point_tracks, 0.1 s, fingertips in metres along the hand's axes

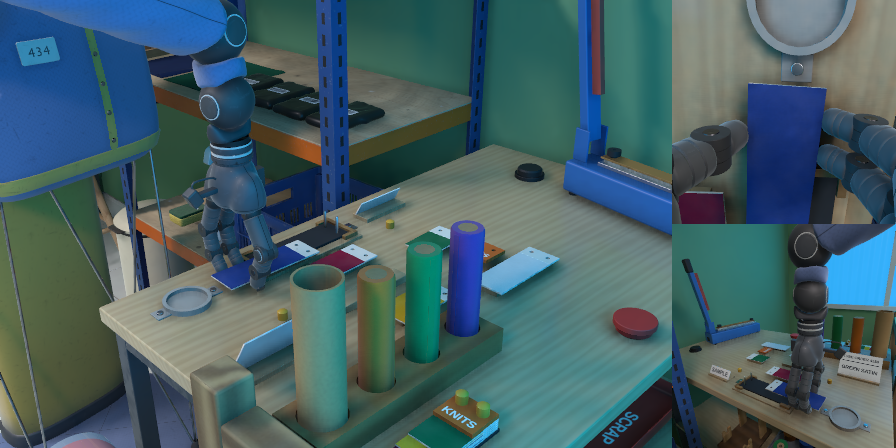R -143 67 1183, 3 90 44, -66 -31 68, 53, tips 0 -39 177, 15 37 178, -15 37 178. Camera 603, -2 -90 -44
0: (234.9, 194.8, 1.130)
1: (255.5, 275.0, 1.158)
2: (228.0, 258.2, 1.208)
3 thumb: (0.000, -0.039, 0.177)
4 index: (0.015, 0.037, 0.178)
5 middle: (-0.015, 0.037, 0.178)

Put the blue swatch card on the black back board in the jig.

0: (234.9, 194.7, 1.130)
1: (252.5, 273.2, 1.163)
2: (230.7, 259.9, 1.203)
3 thumb: (0.000, -0.034, 0.176)
4 index: (0.015, 0.034, 0.178)
5 middle: (-0.015, 0.033, 0.178)
